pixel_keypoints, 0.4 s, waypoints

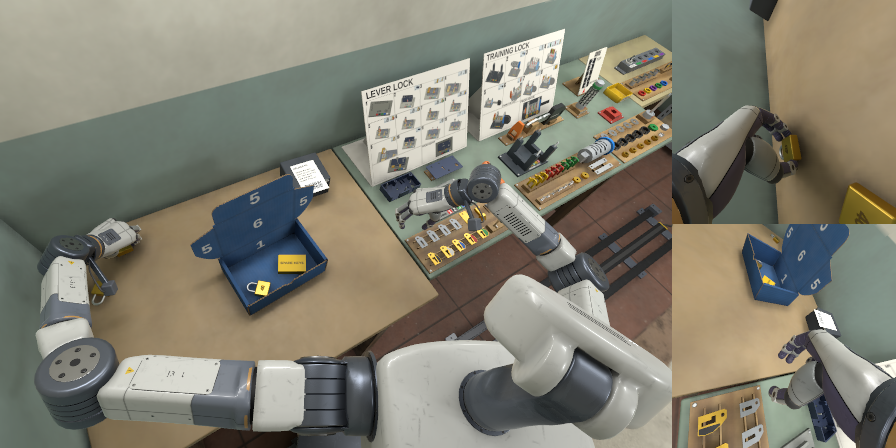R 213 1 1005, -12 51 85, -99 -16 -5, 46, tips 15 16 124, 24 77 125, 6 78 125, -10 40 67, -21 39 59. L -559 59 966, -44 22 87, -63 62 -47, 36, tips 15 -20 124, 24 -70 126, 6 -73 124, -10 -40 60, -21 -39 54. Base. Camera 934, 12 -52 -84

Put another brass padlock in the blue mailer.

R591462500589502500564496500t500499500i500500500m500500500r500500500l500500500 L280510474277532480291517473t502476494i498516496m500508498r500499497l500499498 B500500500
